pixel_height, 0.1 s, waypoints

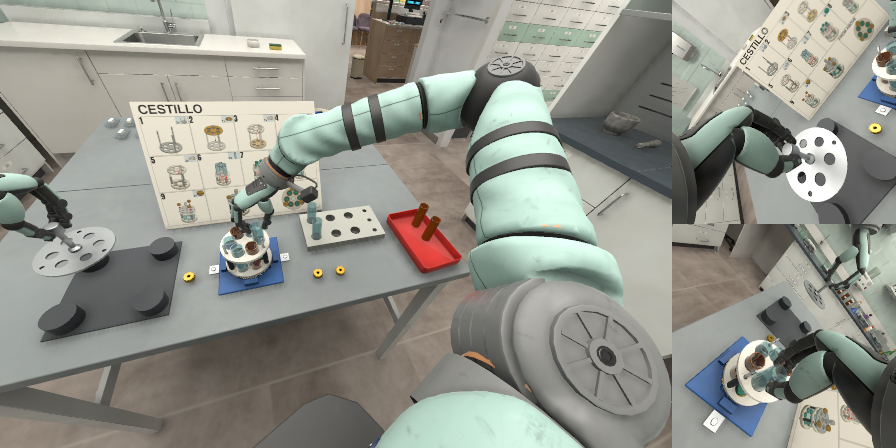R -132 369 338, -1 100 1, -96 -1 -29, 19, tips 13 23 104, 20 55 105, 5 54 106. L -395 293 239, 0 100 0, 13 0 -99, 11, tips 14 -26 104, 21 -50 105, 5 -50 105. Base. Camera 495, 7 71 70, 100 -9 0

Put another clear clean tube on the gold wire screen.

R256233102500500501485t500509498i499494498m501497498 L051226202500501500489t501491497i499506498m500503499 B500499500
